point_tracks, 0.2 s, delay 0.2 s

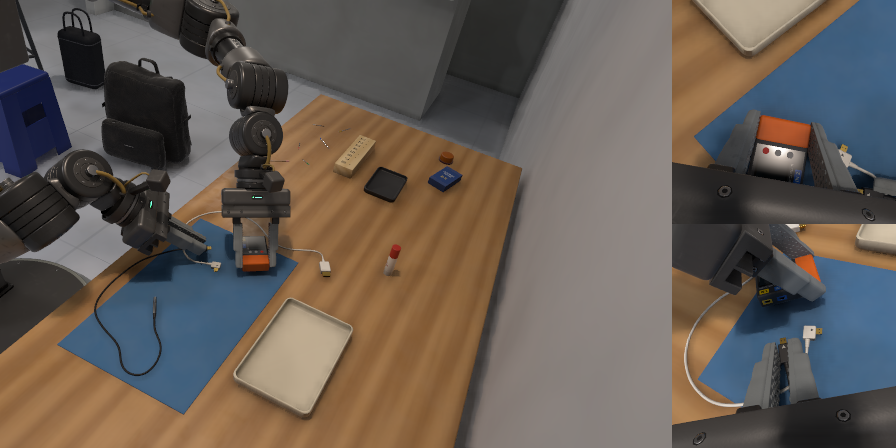R -235 33 825, 64 46 61, 21 66 -72, 10. L -136 61 826, -1 100 8, -96 1 -26, 44. Camera 1425, 18 -75 -64
0: (132.7, 208.6, 0.752)
1: (196.2, 236.5, 0.836)
2: (196.3, 248.6, 0.814)
10: (254.7, 187.9, 0.816)
11: (235.5, 259.3, 0.817)
12: (273.7, 258.3, 0.834)

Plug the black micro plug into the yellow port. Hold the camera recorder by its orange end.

0: (146.3, 205.9, 0.763)
1: (207.8, 235.8, 0.843)
2: (208.0, 243.7, 0.828)
10: (254.7, 187.9, 0.816)
11: (239.8, 259.2, 0.819)
12: (269.5, 258.3, 0.832)
